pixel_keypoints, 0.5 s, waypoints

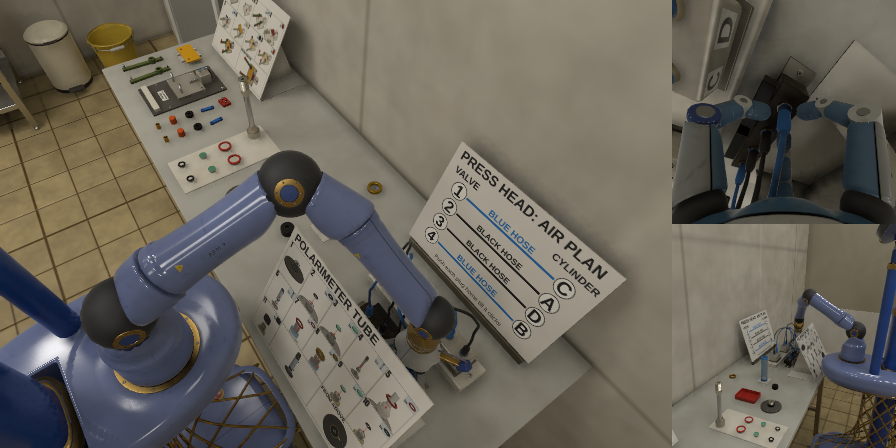R 159 301 923, -1 58 81, -82 46 -33, 33, tips 0 -25 133, 21 12 133, -21 12 133. Base. Camera 982, 0 -59 -81

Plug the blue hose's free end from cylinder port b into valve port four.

R578676503577697500562714504t500506500i495497500m505497500 B500500500
